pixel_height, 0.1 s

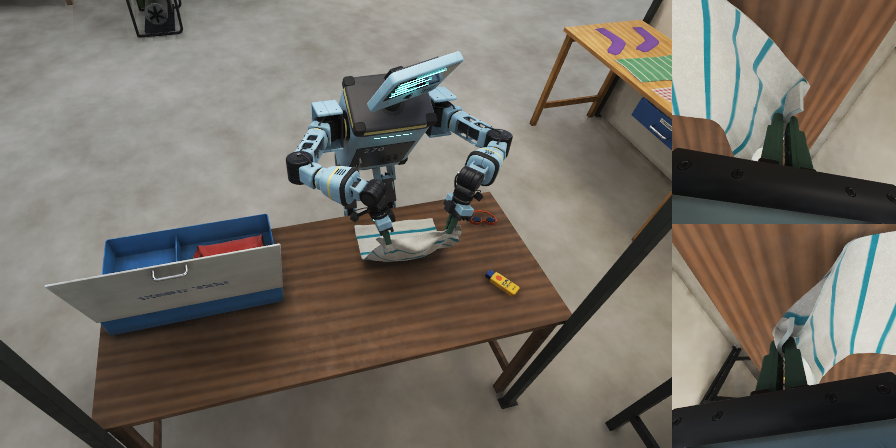R 213 1217 994, 32 93 -17, -20 24 95, 4. L 439 1218 1049, -19 94 -29, 27 -23 -93, 5. Base. Camera 1488, 2 75 66, 100 -3 0

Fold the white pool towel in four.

R387245258499500500496 L449234257498500500498 B500500500
